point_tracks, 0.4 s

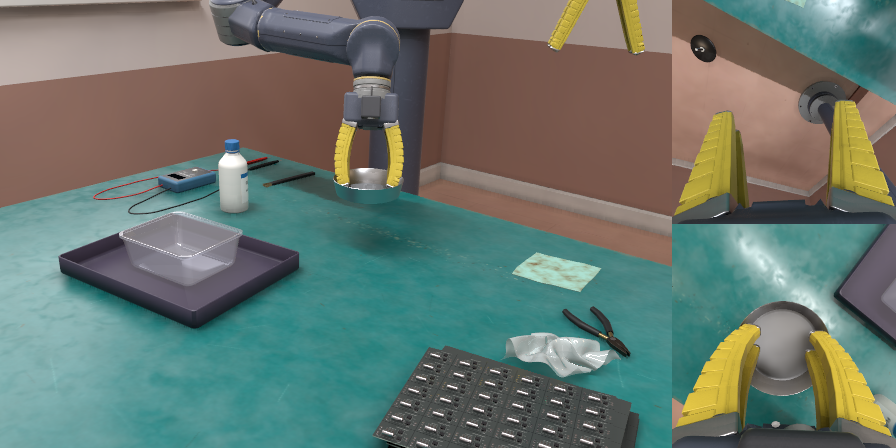R 54 -65 1106, -4 100 0, -100 -4 5, 62. L 464 -309 1174, -2 93 37, -99 -8 14, 110. Camera 1217, 2 -93 -37
0: (369.8, 114.0, 1.106)
1: (391.2, 185.6, 1.104)
2: (342.7, 183.8, 1.108)
10: (604.7, -19.7, 1.129)
11: (555.5, 49.9, 1.183)
12: (630.9, 53.0, 1.165)

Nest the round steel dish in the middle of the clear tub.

0: (313.7, 116.7, 1.076)
1: (334.1, 191.0, 1.072)
2: (283.2, 187.7, 1.081)
10: (604.8, -19.7, 1.129)
11: (555.6, 49.9, 1.183)
12: (631.0, 53.0, 1.165)
